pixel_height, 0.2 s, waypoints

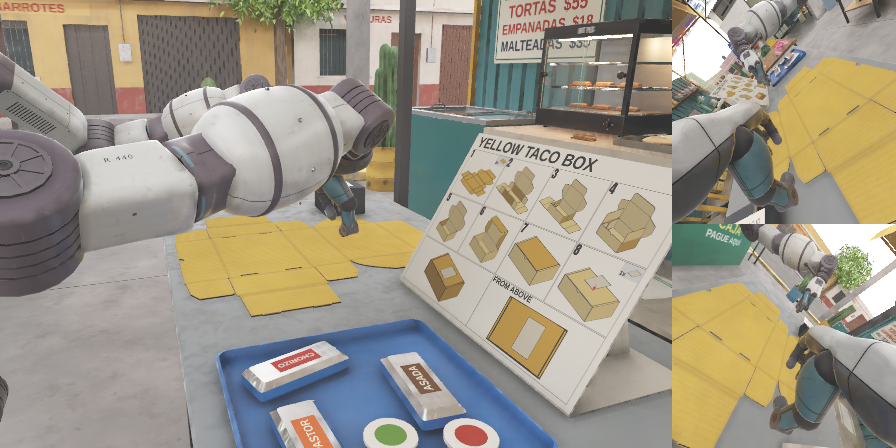R 6 267 898, 15 97 19, -32 -14 94, 33, tips 24 21 139, 23 95 140, 8 54 93. L -127 270 1272, 23 97 -3, -35 12 93, 34, tips 23 -21 139, 24 -96 141, 9 -54 93. Base. Camera 374, 0 28 96, 100 0 0

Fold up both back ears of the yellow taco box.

R340220111499498499500t500500500i500500500m500500500 L284182104500500500499t500500501i500501500m500500500 B500500500
